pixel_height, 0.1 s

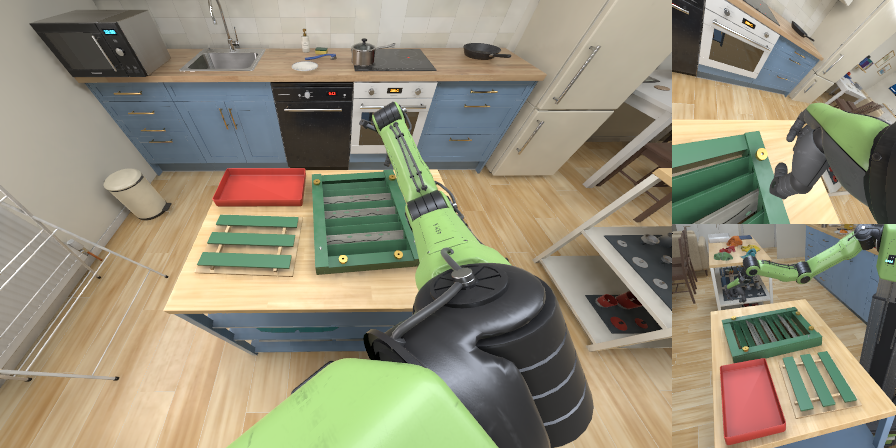R 206 492 668, 5 100 -3, 66 -1 75, 23, tips 16 20 106, 16 74 108, 6 43 75, -10 40 66. Base. Head -35 52. Camera 650, 0 79 62, 100 0 0

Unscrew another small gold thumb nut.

R397155166503505505501t500500500m500500500r500500500 E500500
